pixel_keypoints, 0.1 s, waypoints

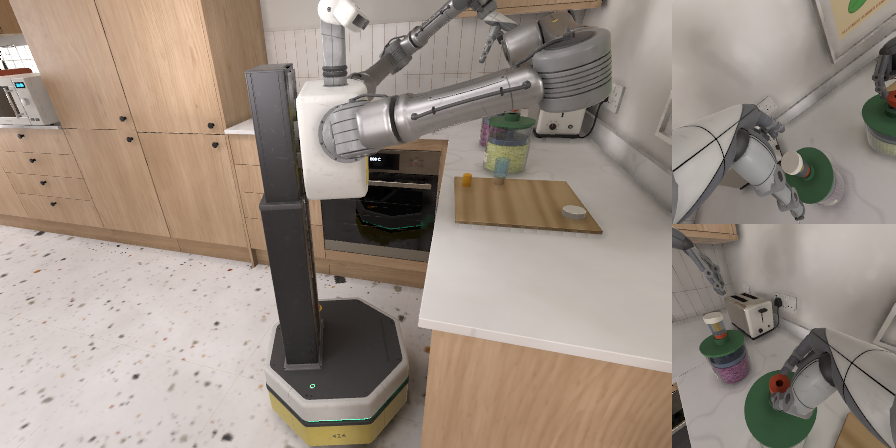R 527 -359 1030, -5 45 89, 98 -14 13, 15, tips 15 27 133, 17 70 135, 7 48 68, -11 46 60. L 562 -561 1197, 6 88 47, -94 -11 32, 104, tips 9 10 133, 25 -112 135, 6 -113 135, -11 -113 131. Base. Camera 1311, -6 -88 -47

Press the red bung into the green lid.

R701265503675318503682317501t497517495i502484495m500500500r499500500 L669192500644254500683251500 B500500500
